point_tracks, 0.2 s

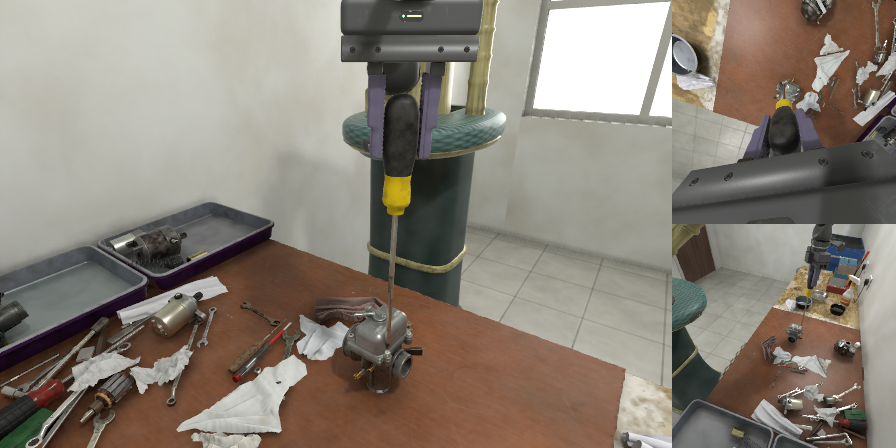R 61 -76 378, 0 91 42, -100 -1 4, 33. Camera 437, -3 -91 -41
0: (408.2, -1.8, 0.328)
1: (427.1, 143.1, 0.377)
2: (370.8, 142.7, 0.379)

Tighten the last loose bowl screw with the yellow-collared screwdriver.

0: (412.4, -2.9, 0.329)
1: (421.4, 139.7, 0.387)
2: (382.7, 144.2, 0.370)
